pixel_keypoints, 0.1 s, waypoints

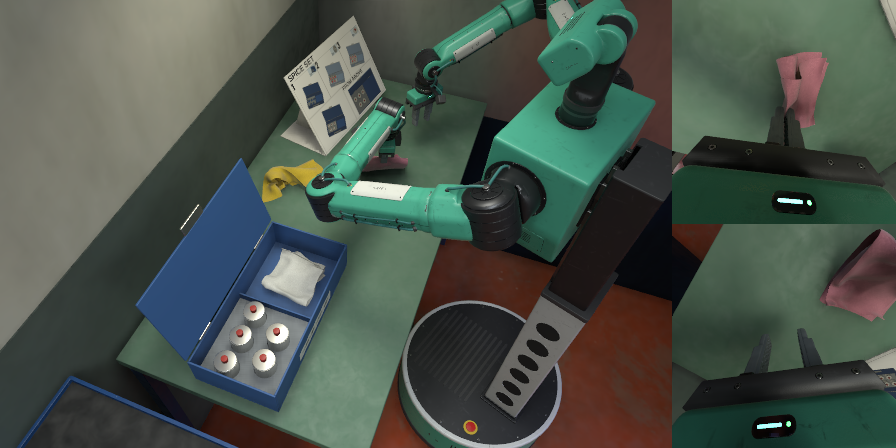R 278 -344 1748, 1 63 78, -84 43 -34, 38. L 151 -208 1685, 1 51 86, 0 -86 51, 3. Base. Camera 2135, -1 -62 -78

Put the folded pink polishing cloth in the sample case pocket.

R588297500590338500576347500 L549355496546393492547398495 B500500500
